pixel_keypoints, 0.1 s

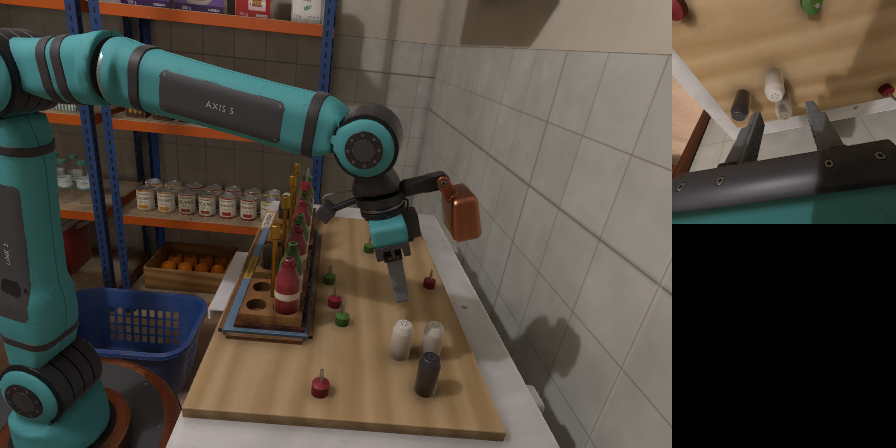R 95 90 647, 23 89 39, 0 -40 92, 50. Camera 472, 9 -91 -39

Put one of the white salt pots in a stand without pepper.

R554519504572643503566604502
